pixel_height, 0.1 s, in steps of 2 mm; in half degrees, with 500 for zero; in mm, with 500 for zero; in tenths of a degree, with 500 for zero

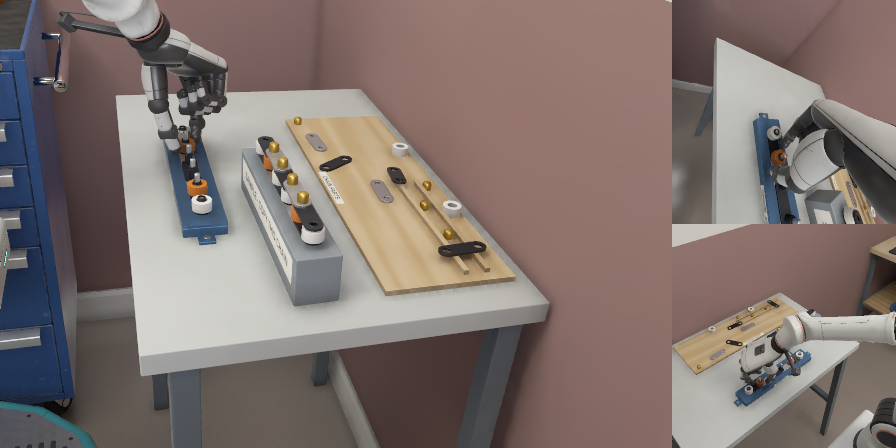R -212 495 1090, 12 99 -10, 40 5 92, 21, tips 21 37 176, 21 96 178, 9 62 96, -14 58 85, -31 57 77. Base. Camera 1392, 4 51 86, 100 -8 0

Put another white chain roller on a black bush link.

R184135449500500500499t500499500i500499500m500498505r500499506l501499505 B500500500
